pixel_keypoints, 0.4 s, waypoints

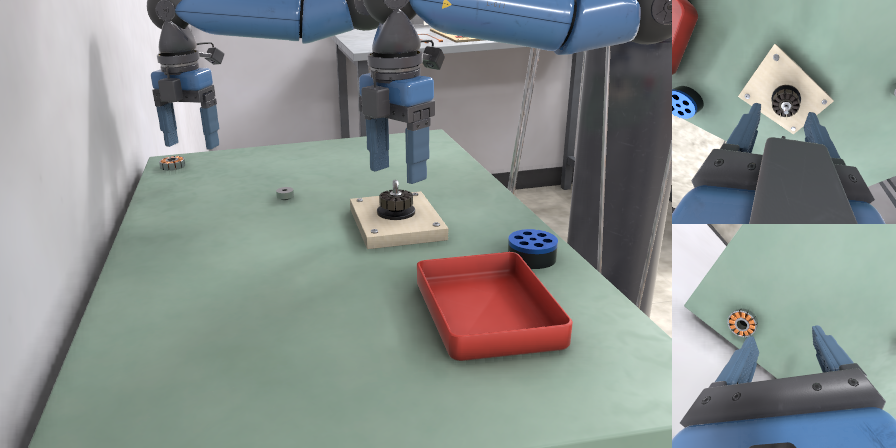R -257 -150 1149, 6 91 40, 92 10 -37, 76. L 84 -78 881, 6 91 40, -61 -28 74, 64. Base. Camera 376, -6 -91 -40

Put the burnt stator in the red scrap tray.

R331271522327364532357376511 L557326519539441518580464519 B500500500
